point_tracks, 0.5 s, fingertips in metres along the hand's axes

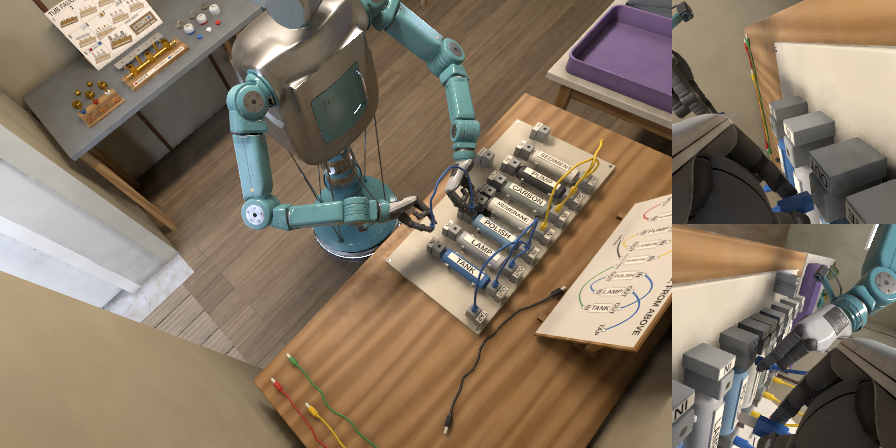R 266 3 1097, 80 59 5, 56 -78 27, 3, tips 15 35 124, 16 60 125, 7 45 62. L 403 -52 1158, 57 82 10, 80 -58 14, 4, tips 14 -34 124, 16 -61 125, 7 -45 62. Base. Camera 1147, -20 -46 -87
0: (395.3, 198.7, 1.091)
1: (427.1, 227.1, 1.094)
2: (431.1, 220.9, 1.100)
3 thumb: (0.015, 0.035, 0.124)
4 index: (0.016, 0.060, 0.125)
5 middle: (0.007, 0.045, 0.062)
10: (448.4, 172.4, 1.146)
11: (473.2, 203.4, 1.160)
12: (467.1, 208.0, 1.157)
13 thumb: (0.014, -0.034, 0.124)
14 index: (0.016, -0.061, 0.125)
15 middle: (0.007, -0.045, 0.062)
base: (0.000, 0.000, 0.000)

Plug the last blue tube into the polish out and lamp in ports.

0: (395.5, 198.7, 1.091)
1: (427.5, 226.8, 1.094)
2: (431.0, 221.3, 1.100)
3 thumb: (0.016, 0.051, 0.118)
4 index: (0.018, 0.044, 0.119)
5 middle: (0.006, 0.045, 0.062)
10: (449.7, 168.0, 1.117)
11: (473.8, 199.5, 1.141)
12: (466.3, 205.0, 1.138)
13 thumb: (0.015, -0.031, 0.124)
14 index: (0.016, -0.064, 0.125)
15 middle: (0.006, -0.045, 0.063)
